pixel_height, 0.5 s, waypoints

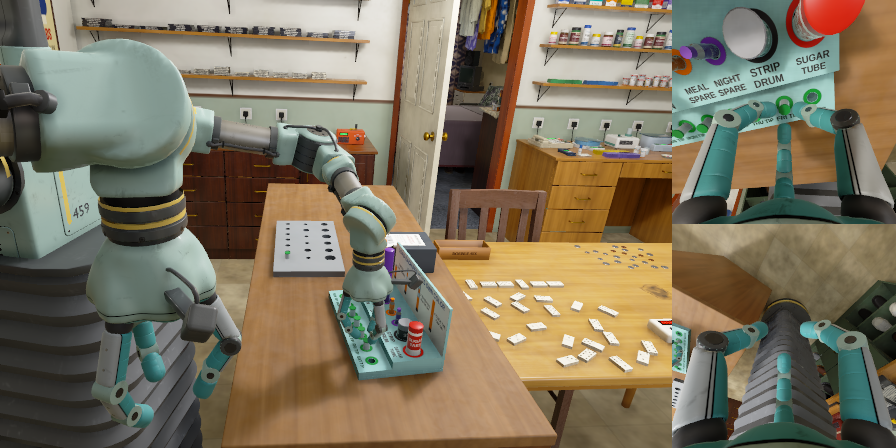R -136 290 321, 1 100 0, -99 1 -16, 43, tips 0 -29 147, 26 15 147, -25 15 146. L 85 537 763, 5 100 -1, 46 -3 -89, 22, tips 0 20 146, 16 -9 146, -17 -9 146. Base. Camera 592, 2 37 93, 100 -4 0

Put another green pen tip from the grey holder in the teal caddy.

R166385302500500501501t500500500i500500500m500500500 L351284126500499500505t500502500i503498500m498498501 B500499500
